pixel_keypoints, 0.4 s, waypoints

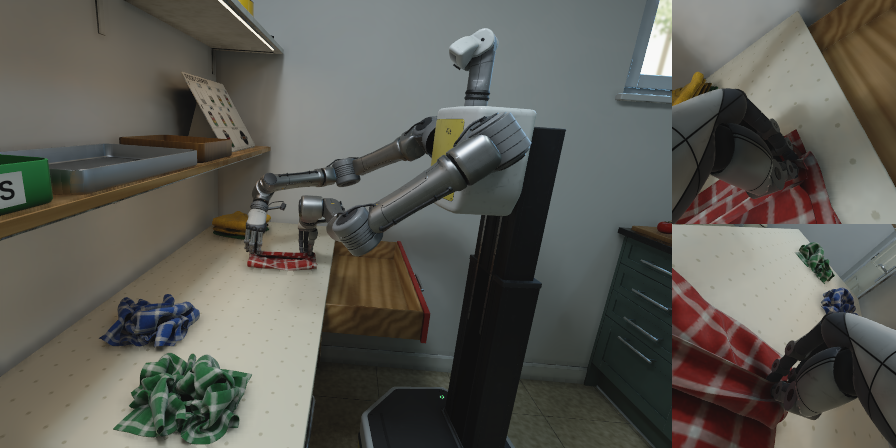R -295 95 1364, -18 97 16, 6 18 -98, 0, tips 19 50 132, 28 60 136, 6 59 135, -12 54 132. L -102 107 1415, -7 96 29, 16 29 -94, 0, tips 18 -46 133, 23 -59 135, 5 -58 135, -11 -53 131. Base. Camera 1313, 7 -96 -26

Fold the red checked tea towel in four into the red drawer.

R426486524420533509419533509t503530483i492478489m500488494r500500500 L474493507473541501472538502t504468481i498521490m500511494r500500500 B500500500
